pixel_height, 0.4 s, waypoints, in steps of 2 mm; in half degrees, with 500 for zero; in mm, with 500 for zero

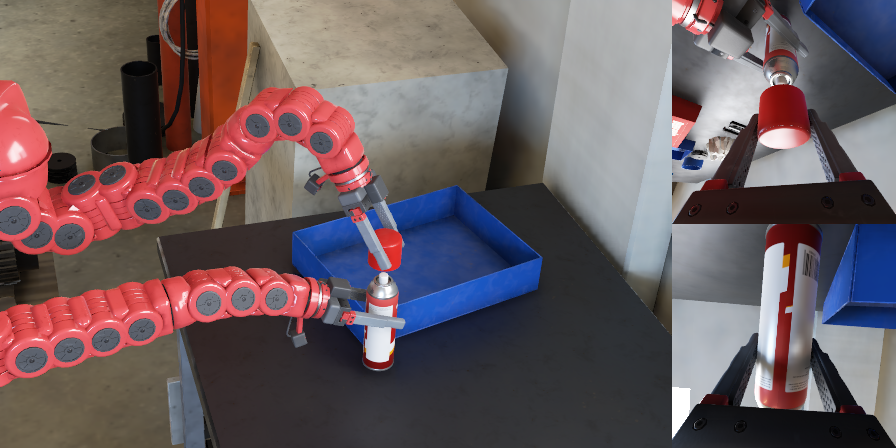R 134 1225 1540, 91 35 24, -26 0 97, 56. L 125 1091 1532, 46 87 -19, 38 0 93, 56. Camera 2209, 2 56 83, 100 -3 0

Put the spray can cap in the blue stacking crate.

R382315491500499500490 L390246558501494499490
